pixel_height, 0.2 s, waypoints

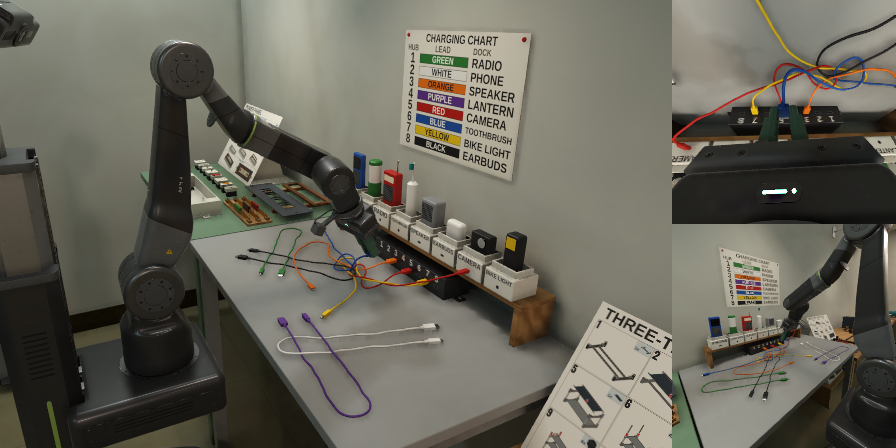R 88 505 1156, 40 87 29, -59 -1 81, 15. Base. Camera 610, 0 36 93, 100 -1 0

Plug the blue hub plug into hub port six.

R402259075499514500485 B500500500
